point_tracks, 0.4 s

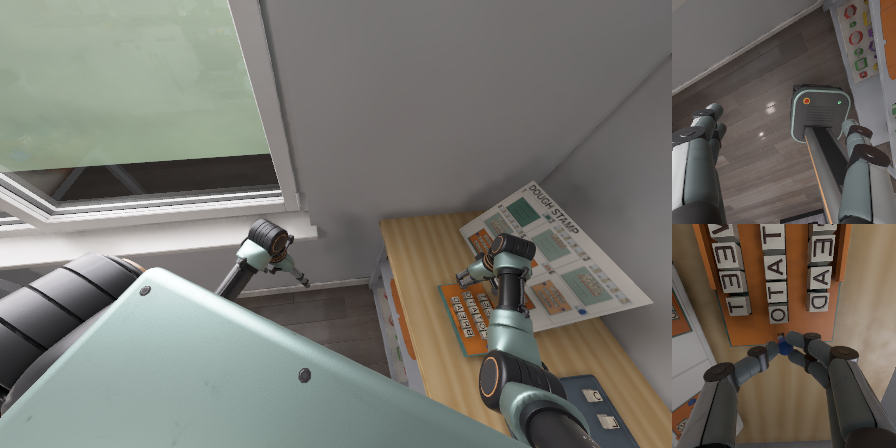R 446 200 761, -1 58 82, -99 9 -7, 8, tips 0 -14 144, 12 10 146, -12 12 146. L -162 168 729, 0 58 81, 92 32 -23, 126, tips 0 75 145, 12 -74 147, -12 -74 147. Base. Camera 804, 0 -58 -81
0: (486.0, 267.1, 0.663)
1: (470.1, 281.3, 0.762)
2: (462.4, 282.2, 0.760)
3: (0.000, -0.014, 0.144)
4: (0.012, 0.010, 0.146)
5: (-0.012, 0.012, 0.146)
10: (277.6, 257.6, 0.632)
11: (305.3, 283.0, 0.712)
12: (266.2, 266.4, 0.746)
13: (0.000, 0.075, 0.145)
14: (0.012, -0.074, 0.147)
15: (-0.012, -0.074, 0.147)
base: (0.000, 0.000, 0.000)

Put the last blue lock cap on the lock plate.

0: (485.9, 268.2, 0.673)
1: (468.9, 282.3, 0.772)
2: (463.4, 282.9, 0.770)
3: (0.000, -0.006, 0.141)
4: (0.012, 0.004, 0.143)
5: (-0.012, 0.005, 0.144)
10: (277.6, 257.6, 0.632)
11: (305.3, 282.9, 0.712)
12: (266.2, 266.4, 0.746)
